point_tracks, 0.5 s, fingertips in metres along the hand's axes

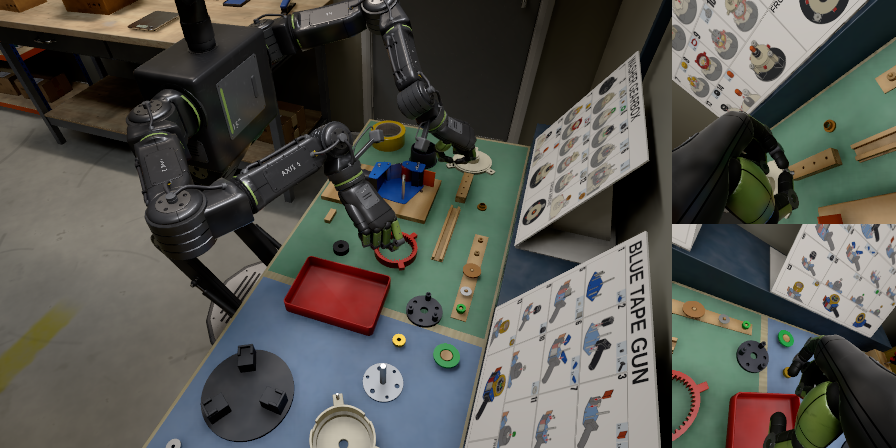R 83 36 879, 6 71 70, 66 49 -56, 27, tips 16 18 107, 16 76 108, 6 43 74, -10 40 66, -21 39 59. L 297 -153 1096, 12 49 86, -98 -6 17, 0, tips 17 -34 107, 19 -53 108, 6 -45 65, -10 -42 57, -22 -41 52. Base. Camera 799, -7 -71 -70
0: (376.4, 195.5, 0.795)
1: (368.0, 234.8, 0.892)
2: (384.7, 246.9, 0.866)
3 thumb: (0.016, 0.018, 0.107)
4 index: (0.016, 0.076, 0.108)
5 middle: (0.006, 0.043, 0.074)
6 ring: (-0.010, 0.040, 0.066)
7 little: (-0.021, 0.039, 0.059)
10: (459.9, 129.1, 0.992)
11: (449.7, 161.5, 1.098)
12: (458.0, 161.8, 1.094)
13 thumb: (0.017, -0.034, 0.107)
14 index: (0.019, -0.053, 0.108)
15 middle: (0.006, -0.045, 0.065)
16 ring: (-0.010, -0.042, 0.057)
17 little: (-0.022, -0.041, 0.052)
base: (0.000, 0.000, 0.000)

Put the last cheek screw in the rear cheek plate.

0: (376.5, 195.5, 0.795)
1: (368.1, 234.9, 0.892)
2: (384.8, 246.9, 0.866)
7 little: (-0.021, 0.039, 0.060)
10: (404.9, 125.4, 1.009)
11: (399.8, 157.5, 1.114)
12: (407.8, 157.8, 1.111)
13 thumb: (0.018, -0.039, 0.104)
14 index: (0.020, -0.048, 0.105)
15 middle: (0.006, -0.044, 0.065)
16 ring: (-0.011, -0.043, 0.057)
17 little: (-0.021, -0.040, 0.053)
